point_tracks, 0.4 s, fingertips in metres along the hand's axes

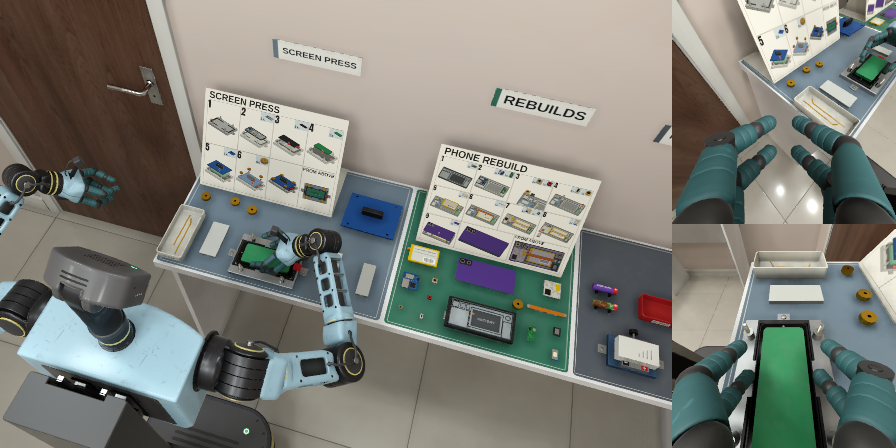R -197 81 1551, -76 16 63, 27 -81 53, 76, tips 19 -46 131, 19 46 131, -19 41 131, -19 -42 131. L -606 -94 1504, 65 5 76, 49 74 -47, 15, tips 19 16 131, 19 -16 131, -19 -16 131, -19 16 131. Base. Camera 1399, 3 -54 -84
0: (294.8, 246.5, 1.475)
1: (257.8, 267.0, 1.525)
2: (269.3, 238.1, 1.576)
3 thumb: (0.019, -0.046, 0.131)
4 index: (0.019, 0.046, 0.131)
5 middle: (-0.019, 0.041, 0.131)
6 ring: (-0.019, -0.042, 0.131)
10: (62.9, 183.3, 1.412)
11: (110.5, 192.7, 1.495)
12: (106.5, 183.3, 1.512)
13 thumb: (0.019, 0.016, 0.131)
14 index: (0.019, -0.016, 0.131)
15 middle: (-0.019, -0.016, 0.131)
16 ring: (-0.019, 0.016, 0.131)
base: (0.000, 0.000, 0.000)

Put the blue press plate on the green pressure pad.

0: (294.8, 245.2, 1.470)
1: (257.6, 265.8, 1.520)
2: (269.3, 236.8, 1.571)
3 thumb: (0.019, -0.046, 0.132)
4 index: (0.019, 0.045, 0.132)
5 middle: (-0.019, 0.045, 0.131)
6 ring: (-0.019, -0.045, 0.131)
10: (62.9, 183.3, 1.412)
11: (110.5, 192.7, 1.495)
12: (106.6, 183.3, 1.512)
16 ring: (-0.019, 0.016, 0.132)
